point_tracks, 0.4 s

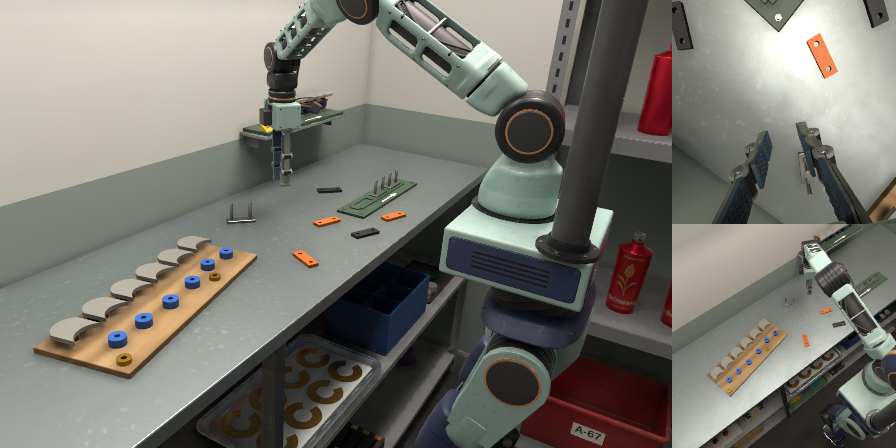R -134 -122 1385, -4 91 41, 43 38 -82, 36. Base. Camera 531, 6 -92 -38
0: (280.9, 125.6, 1.336)
1: (276.7, 170.0, 1.407)
2: (284.8, 177.1, 1.362)
base: (0.000, 0.000, 0.000)

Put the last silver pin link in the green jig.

0: (245.9, 130.2, 1.293)
1: (244.3, 176.1, 1.363)
2: (248.4, 183.6, 1.315)
